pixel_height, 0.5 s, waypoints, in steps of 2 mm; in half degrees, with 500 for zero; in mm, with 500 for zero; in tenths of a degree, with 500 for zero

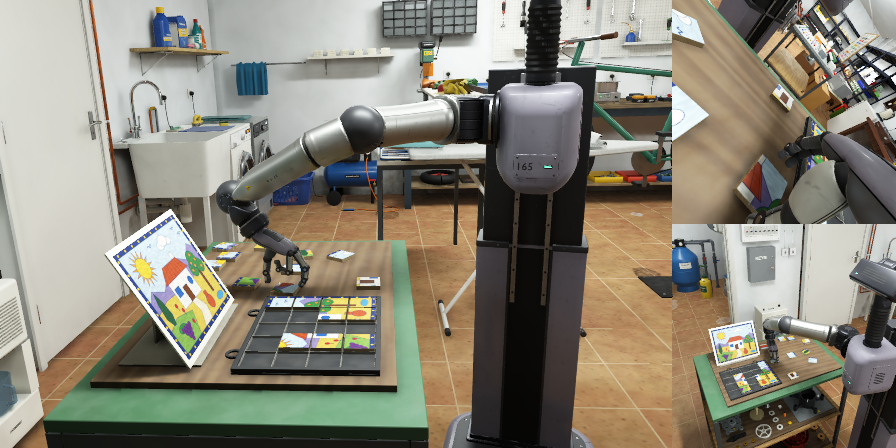R -121 426 1103, 0 100 0, 96 0 -27, 63, tips 13 1 105, 20 77 105, 5 77 105, -8 34 55. Base. Camera 1266, -1 27 96, 100 4 0

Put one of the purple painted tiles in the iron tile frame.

R284285412500500500501t500500500i500500500m500500500r500500499 B500500501
